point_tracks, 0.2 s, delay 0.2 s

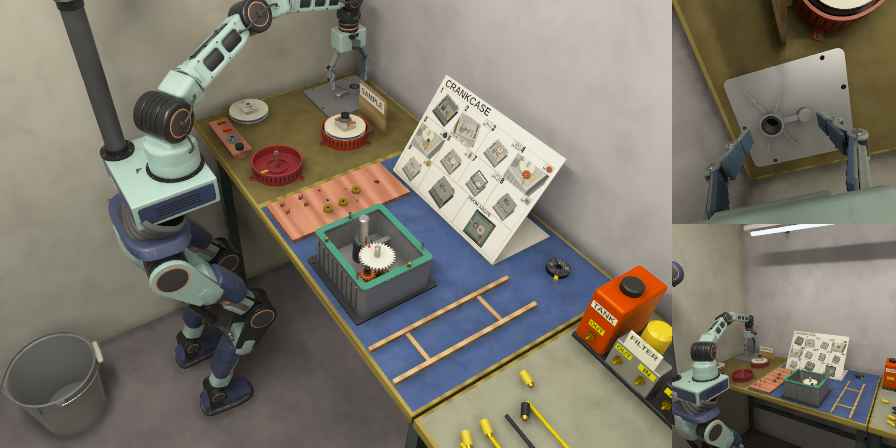R 40 -470 1927, 1 72 69, -86 36 -36, 108. Base. Camera 1061, 0 -72 -70
0: (347.5, 45.8, 1.843)
1: (363.7, 74.5, 1.950)
2: (330.6, 85.1, 1.904)
base: (0.000, 0.000, 0.000)

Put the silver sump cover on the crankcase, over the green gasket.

0: (347.0, 53.7, 1.857)
1: (362.8, 82.0, 1.963)
2: (329.7, 92.3, 1.917)
